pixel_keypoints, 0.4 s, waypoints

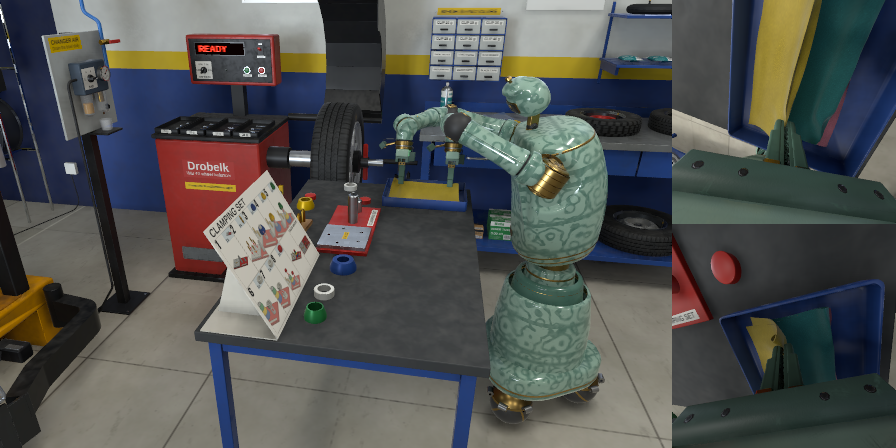R 252 -167 1940, -6 99 15, 21 -13 97, 3. L 432 -152 1906, -6 99 14, 21 -13 97, 3. Base. Camera 723, -1 -91 -41

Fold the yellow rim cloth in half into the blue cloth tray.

R566390518563436514565435519 L615393519612440514612440520 B500499500
